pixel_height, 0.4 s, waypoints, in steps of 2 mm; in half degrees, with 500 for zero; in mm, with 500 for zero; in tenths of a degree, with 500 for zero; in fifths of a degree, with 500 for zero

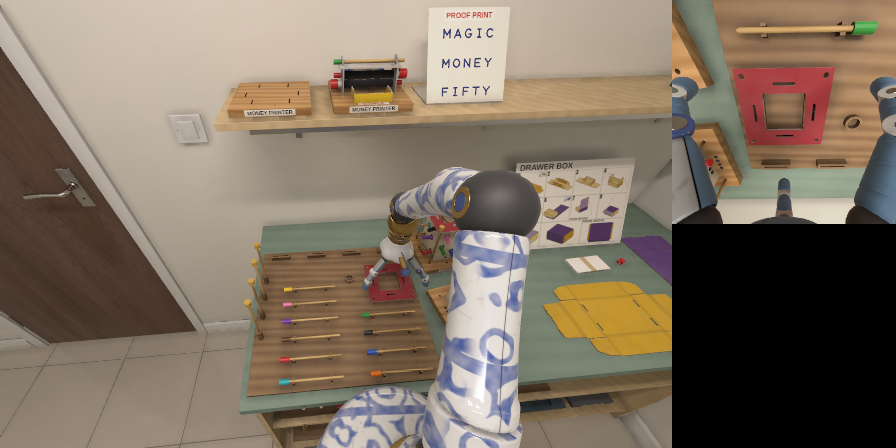R 165 690 525, 0 100 -1, -90 0 44, 142, tips 0 -99 136, 86 49 136, -86 50 136. Base. Head -2 43. Camera 1564, 0 68 73, 100 0 0

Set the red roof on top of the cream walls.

R390273434501499500500t500500500i500500499m500499499 B500500500
